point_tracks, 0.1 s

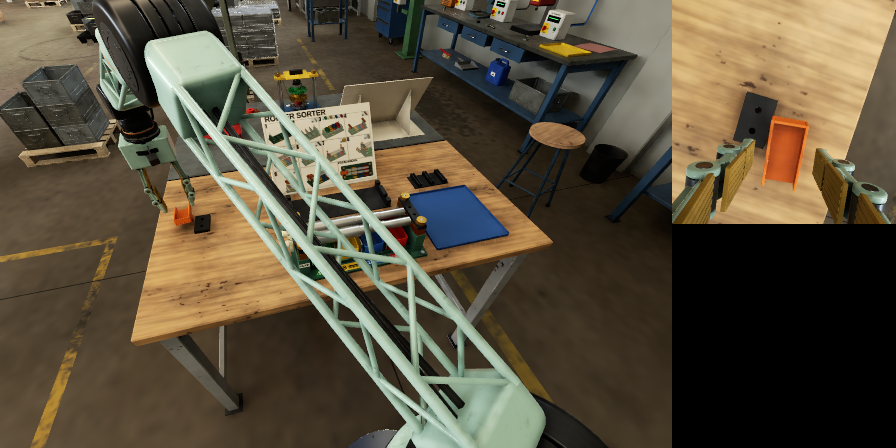R -528 -75 973, 0 70 71, -91 29 -29, 72. Base. Head -15 45. Camera 739, 0 -71 -71
0: (160.2, 170.2, 0.888)
1: (190.1, 196.7, 0.986)
2: (160.4, 204.2, 0.960)
base: (0.000, 0.000, 0.000)
head: (-0.260, 0.785)

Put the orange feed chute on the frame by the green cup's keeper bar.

0: (163.0, 176.0, 0.909)
1: (192.0, 201.6, 1.007)
2: (163.0, 208.6, 0.982)
head: (-0.262, 0.785)
